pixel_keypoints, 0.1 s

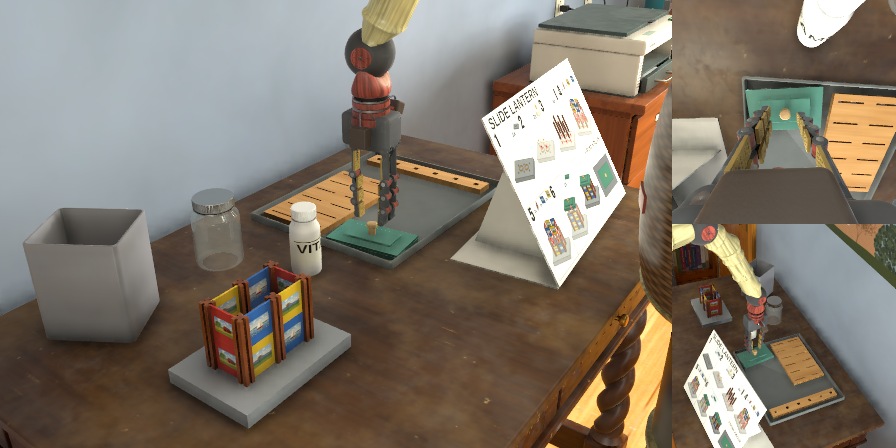R 65 -29 1278, 4 89 45, -84 -21 50, 42. Base. Camera 629, -3 -89 -45

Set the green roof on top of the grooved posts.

R533388503 B500500500
